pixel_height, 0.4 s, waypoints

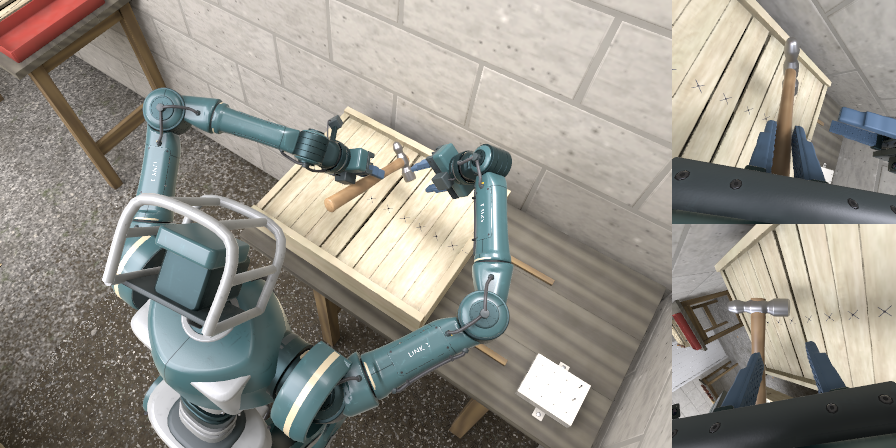R 156 985 702, -51 76 39, 56 64 -52, 50. L 44 988 718, 64 74 20, 75 -55 -37, 20. Base. Camera 1287, -4 86 51, 100 5 0

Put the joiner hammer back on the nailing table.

R409159316482507522500 L369170304494491499481
